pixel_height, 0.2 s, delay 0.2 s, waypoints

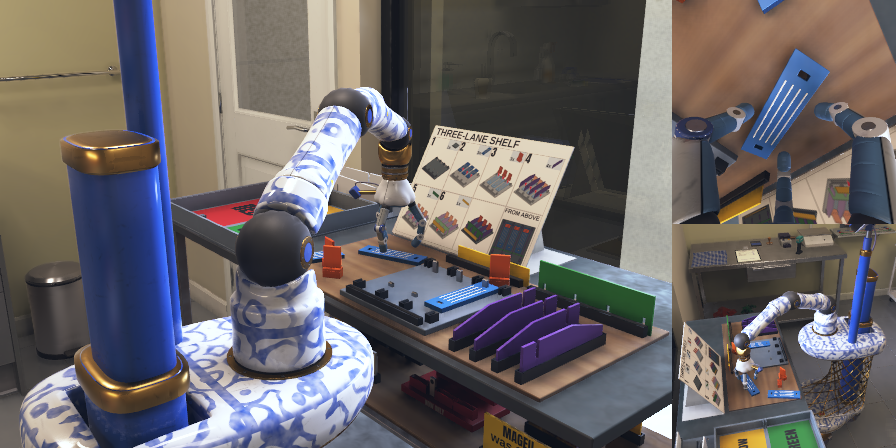R 123 508 1547, -1 100 0, 57 1 82, 77, tips 0 -47 147, 41 23 147, -40 23 147. Base. Camera 553, -1 29 96, 100 2 0

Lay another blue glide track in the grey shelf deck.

R394249023501500499499t500499500i500500500m500500500 B500499500
